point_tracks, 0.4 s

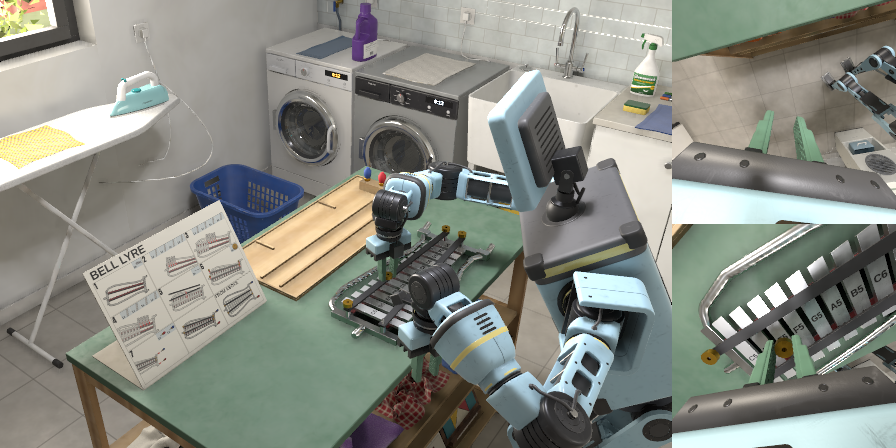R 135 132 1818, 1 85 52, 85 -28 45, 23. L 176 290 1360, -1 85 52, 89 -23 39, 29. Base. Camera 1145, 0 -86 -51
0: (387.9, 234.6, 1.756)
1: (379.8, 275.8, 1.808)
2: (393.2, 270.6, 1.828)
10: (429.1, 322.9, 1.298)
11: (434.8, 366.6, 1.370)
12: (413.8, 374.4, 1.351)
base: (0.000, 0.000, 0.000)

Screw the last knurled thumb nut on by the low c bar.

0: (383.1, 257.0, 1.670)
1: (377.9, 300.6, 1.719)
2: (385.3, 292.8, 1.746)
10: (429.2, 323.0, 1.297)
11: (434.8, 366.6, 1.370)
12: (413.8, 374.5, 1.350)
